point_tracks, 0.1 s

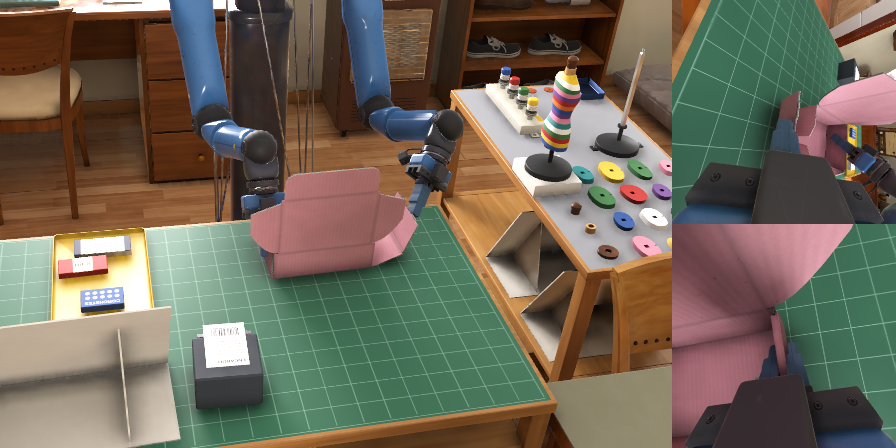R -145 58 1920, 9 100 4, -96 10 -25, 13. L 175 -29 1993, -37 89 -26, -69 -46 -56, 0. Base. Camera 1190, 6 -82 -57
0: (262.9, 194.3, 1.915)
1: (275.4, 248.9, 1.924)
2: (260.5, 250.5, 1.916)
10: (431.1, 163.5, 2.025)
11: (409.9, 208.0, 1.988)
12: (415.6, 212.2, 1.999)
base: (0.000, 0.000, 0.000)

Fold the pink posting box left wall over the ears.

0: (263.2, 197.5, 1.918)
1: (274.4, 252.0, 1.928)
2: (261.9, 253.4, 1.921)
10: (422.7, 163.9, 2.011)
11: (393.8, 202.3, 1.958)
12: (409.9, 216.2, 1.993)
